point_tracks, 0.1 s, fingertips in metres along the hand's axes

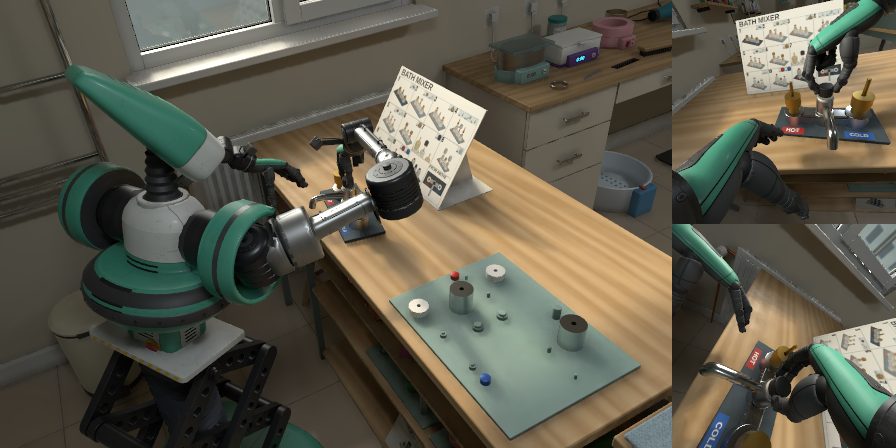R 32 -124 1565, 8 81 58, -20 -56 80, 24, tips 15 27 125, 24 66 125, 6 65 125, -10 43 56, -22 42 51. L -134 -87 1614, 44 86 26, -69 51 -51, 96, tips 15 12 123, 21 -106 124, 4 -106 125, -13 -107 122, -28 -104 102. Base. Camera 927, -10 -81 -58
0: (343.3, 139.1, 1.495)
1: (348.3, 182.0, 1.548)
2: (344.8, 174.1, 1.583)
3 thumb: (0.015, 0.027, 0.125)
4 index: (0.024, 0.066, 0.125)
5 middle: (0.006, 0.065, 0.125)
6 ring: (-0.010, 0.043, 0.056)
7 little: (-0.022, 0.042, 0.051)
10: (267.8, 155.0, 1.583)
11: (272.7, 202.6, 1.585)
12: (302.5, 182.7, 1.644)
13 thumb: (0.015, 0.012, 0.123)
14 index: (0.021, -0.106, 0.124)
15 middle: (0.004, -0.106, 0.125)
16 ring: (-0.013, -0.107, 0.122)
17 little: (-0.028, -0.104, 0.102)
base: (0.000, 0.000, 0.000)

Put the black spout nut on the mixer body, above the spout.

0: (343.0, 139.1, 1.496)
1: (345.8, 180.9, 1.554)
2: (346.7, 175.5, 1.577)
3 thumb: (0.016, 0.044, 0.120)
4 index: (0.023, 0.058, 0.123)
5 middle: (0.006, 0.055, 0.121)
7 little: (-0.021, 0.041, 0.052)
10: (267.8, 155.0, 1.583)
11: (272.6, 202.6, 1.585)
12: (302.5, 182.7, 1.644)
